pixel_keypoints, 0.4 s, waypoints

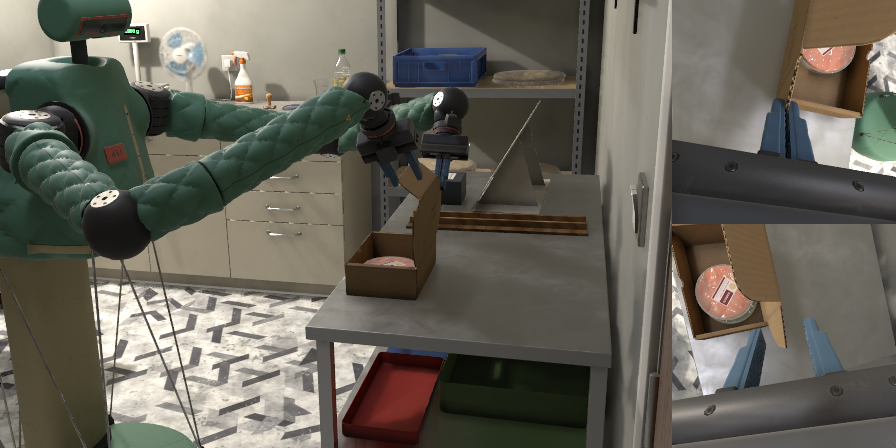R 141 -96 1618, 43 68 60, 90 -24 -37, 40. L 248 -94 1918, -16 95 -27, -96 -9 27, 2. Base. Camera 666, -4 -96 -29

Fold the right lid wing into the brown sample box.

R565392477560456487590456491 L609371500599439499605440500 B500500500
